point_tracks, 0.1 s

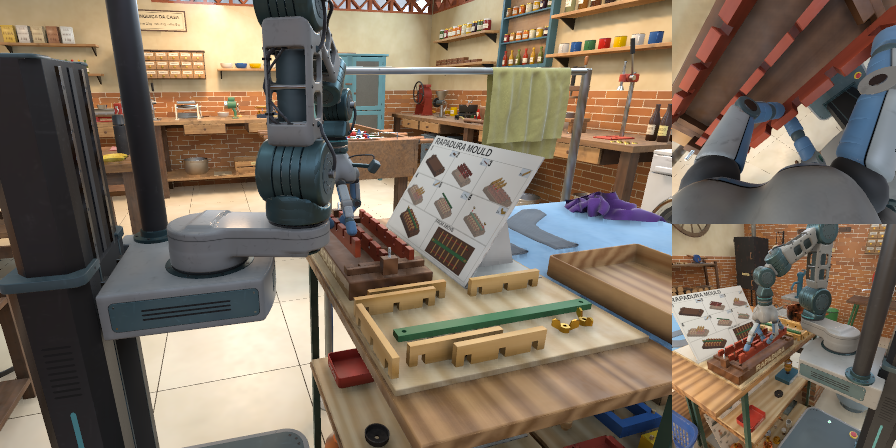R 0 -7 963, 1 96 28, -96 9 -26, 5, tips 0 -12 157, 122 0 140, 0 12 157, -121 0 140. Base. Camera 1187, -1 -95 -31
0: (334.1, 169.0, 0.929)
1: (340.0, 219.7, 0.966)
2: (329.7, 220.7, 0.959)
3: (0.000, -0.012, 0.157)
4: (0.122, 0.000, 0.140)
5: (0.000, 0.012, 0.157)
6: (-0.121, 0.000, 0.140)
base: (0.000, 0.000, 0.000)

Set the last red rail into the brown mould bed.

0: (334.2, 172.9, 0.931)
1: (338.9, 223.4, 0.968)
2: (330.7, 224.2, 0.963)
3: (0.000, 0.004, 0.148)
4: (0.115, 0.000, 0.145)
5: (0.000, -0.014, 0.139)
6: (-0.113, 0.000, 0.146)
